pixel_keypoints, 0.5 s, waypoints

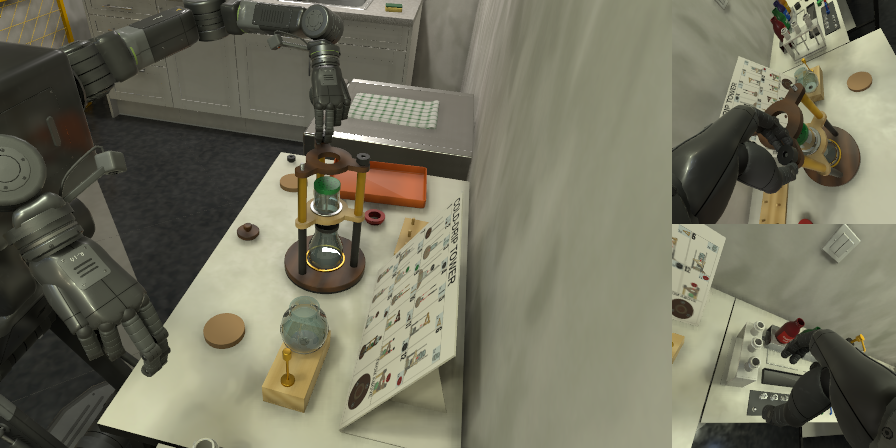R -239 136 563, -4 79 61, 83 36 -42, 69, tips 16 5 124, 21 90 125, 4 89 125, -10 40 66, -21 39 60. L -32 -194 1047, -4 79 62, -19 -61 77, 21, tips 15 -29 124, 23 -66 125, 6 -65 125, -9 -41 57, -21 -40 52. Base. Camera 803, 4 -79 -61

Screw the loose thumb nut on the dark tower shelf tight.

R270560500273649499320700502t500500500m500499501r500500500l500500500 L486284500490362491480367508t499492498i500506499m500503499r499498498l500499499 B500500500
